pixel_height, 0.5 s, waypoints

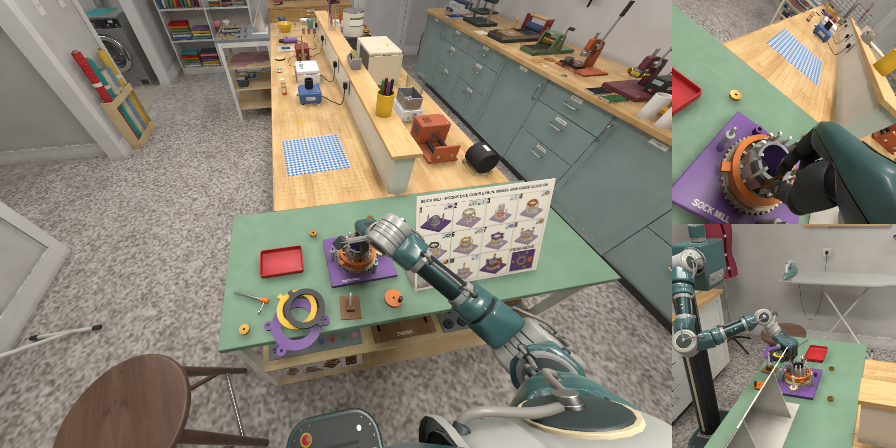R 74 609 418, -1 100 1, -19 -1 98, 0, tips 15 37 124, 17 56 126, 6 44 69, -10 40 61, -21 39 55. Base. Head -10 50. Camera 731, 0 77 64, 100 0 0

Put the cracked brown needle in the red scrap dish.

R362237167500499500500t501508497i500492497m500500495r499502496l500501498 B500500500
